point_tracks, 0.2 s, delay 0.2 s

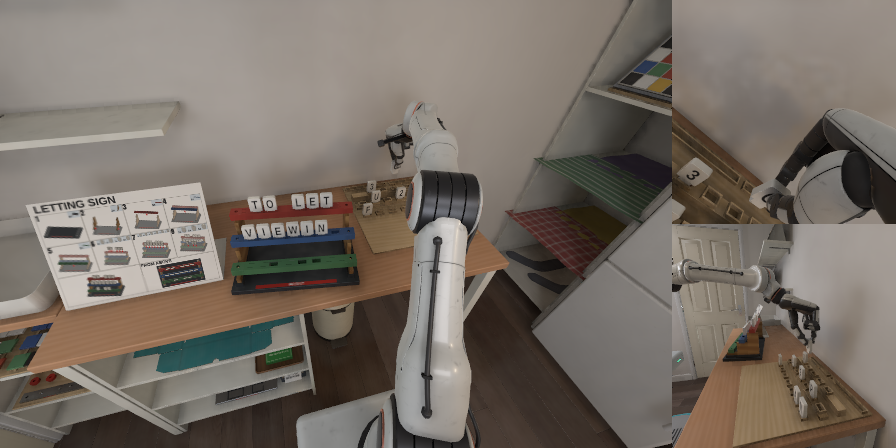R 234 -244 1017, 19 56 80, -22 -77 59, 0, tips 21 51 176, 23 80 178, 9 64 91, -15 60 81, -31 59 74. Base. Camera 678, 0 -75 -67
0: (395.4, 133.9, 0.921)
1: (396.6, 161.5, 1.011)
2: (394.7, 158.2, 1.023)
3: (0.021, 0.051, 0.176)
4: (0.023, 0.080, 0.178)
5: (0.009, 0.064, 0.091)
6: (-0.015, 0.060, 0.081)
7: (-0.031, 0.059, 0.074)
base: (0.000, 0.000, 0.000)

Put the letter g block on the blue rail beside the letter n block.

0: (382.3, 135.0, 0.841)
1: (386.1, 164.8, 0.930)
2: (384.4, 161.3, 0.942)
3: (0.022, 0.058, 0.175)
4: (0.024, 0.074, 0.176)
5: (0.009, 0.063, 0.092)
6: (-0.014, 0.060, 0.082)
7: (-0.030, 0.059, 0.074)
